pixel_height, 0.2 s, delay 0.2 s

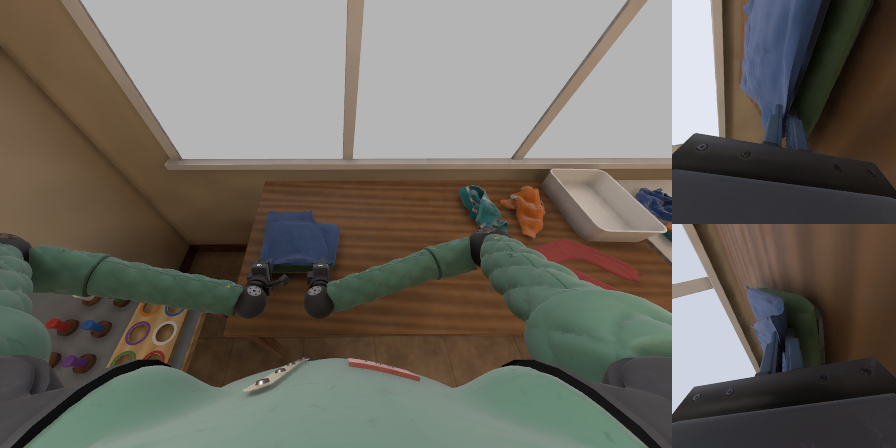R -47 737 388, -1 51 86, 0 86 -51, 7. L -237 737 387, 0 52 86, 0 86 -52, 7. Base. Head 0 52. Camera 793, 0 79 61, 100 0 0

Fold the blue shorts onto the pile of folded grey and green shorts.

R322264052501500500498 L269264052502499500498 B500500500 E500499
